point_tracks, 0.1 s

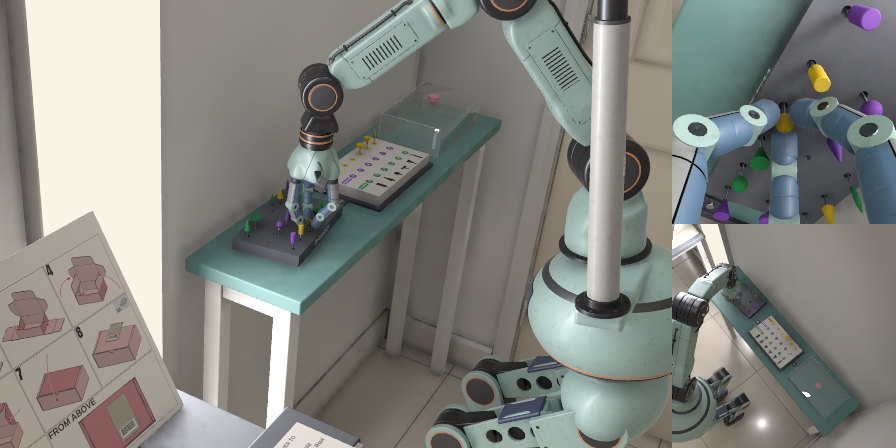R -49 -10 1700, -9 87 49, -93 -24 27, 9, tips 0 -12 148, 11 6 148, -12 7 148. Base. Camera 872, 9 -87 -49
0: (313.5, 158.2, 1.642)
1: (315.9, 219.2, 1.696)
2: (301.1, 215.3, 1.704)
3: (0.000, -0.012, 0.148)
4: (0.011, 0.006, 0.148)
5: (-0.012, 0.007, 0.148)
base: (0.000, 0.000, 0.000)

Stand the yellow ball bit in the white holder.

0: (313.6, 156.7, 1.640)
1: (313.6, 217.2, 1.696)
2: (303.5, 214.6, 1.701)
3: (0.000, -0.007, 0.145)
4: (0.005, 0.002, 0.143)
5: (-0.006, 0.003, 0.143)
